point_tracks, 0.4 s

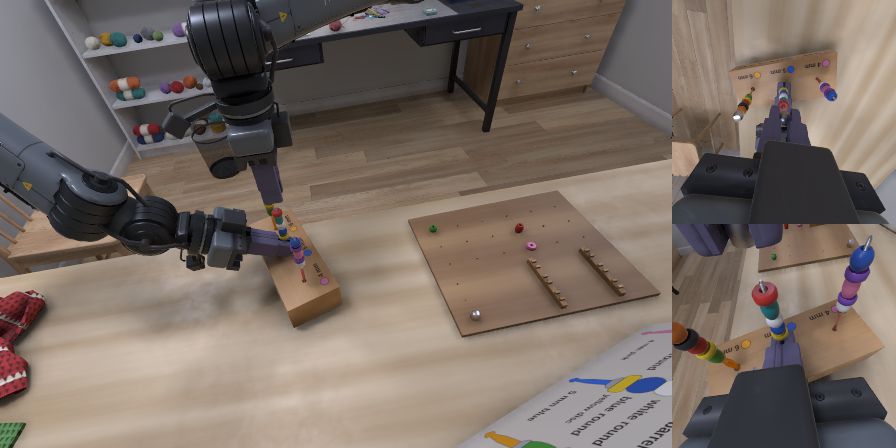R -90 38 602, 88 17 44, 22 67 -71, 4. L -95 -49 517, 10 71 70, 11 69 -71, 13. Base. Camera 512, -10 -70 -70
0: (211.3, 234.2, 0.549)
1: (282.4, 240.2, 0.610)
2: (284.0, 250.0, 0.593)
10: (249.3, 115.3, 0.433)
11: (270.8, 196.8, 0.505)
12: (271.3, 183.2, 0.529)
base: (0.000, 0.000, 0.000)

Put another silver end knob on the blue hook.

0: (211.4, 234.0, 0.549)
1: (282.5, 240.8, 0.609)
2: (283.9, 249.1, 0.595)
10: (247.8, 115.8, 0.434)
11: (269.7, 194.3, 0.511)
12: (270.0, 186.0, 0.525)
